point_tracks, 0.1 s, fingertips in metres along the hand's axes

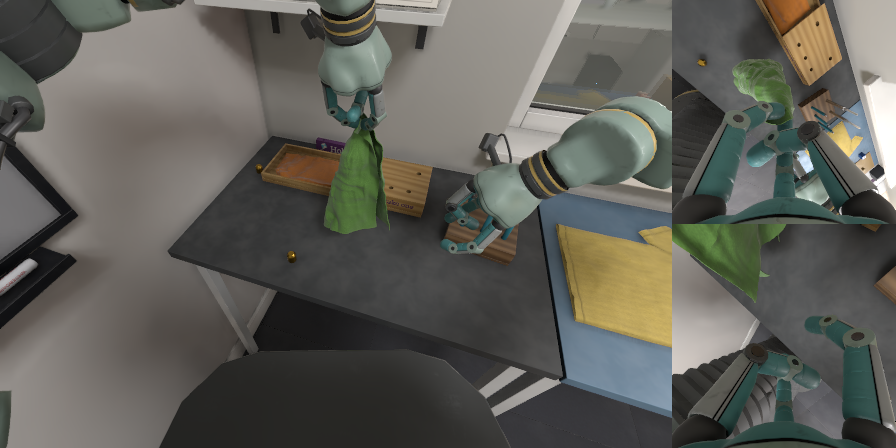R 184 -1 513, -52 38 76, 79 56 25, 48, tips 0 28 102, 30 17 147, -30 17 147. L 40 -168 479, 16 38 91, 35 -89 30, 14, tips 0 -29 101, 8 -3 146, -8 -3 146. Base. Head -1 47. Camera 565, 0 -68 -74
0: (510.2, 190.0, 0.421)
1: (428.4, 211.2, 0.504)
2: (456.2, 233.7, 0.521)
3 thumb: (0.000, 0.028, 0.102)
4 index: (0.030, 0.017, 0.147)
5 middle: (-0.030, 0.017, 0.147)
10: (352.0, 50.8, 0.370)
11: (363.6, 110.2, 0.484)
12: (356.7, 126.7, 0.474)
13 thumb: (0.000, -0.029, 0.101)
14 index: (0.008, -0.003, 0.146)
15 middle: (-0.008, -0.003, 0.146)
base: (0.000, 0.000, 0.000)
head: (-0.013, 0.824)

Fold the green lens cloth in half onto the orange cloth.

0: (516.9, 196.6, 0.429)
1: (432.8, 210.3, 0.509)
2: (456.7, 235.2, 0.529)
4 index: (0.029, 0.017, 0.147)
5 middle: (-0.030, 0.018, 0.147)
10: (360.8, 51.2, 0.367)
11: (360.9, 113.1, 0.482)
12: (359.7, 123.2, 0.475)
13 thumb: (0.000, -0.029, 0.102)
14 index: (0.003, -0.003, 0.144)
15 middle: (-0.003, -0.002, 0.144)
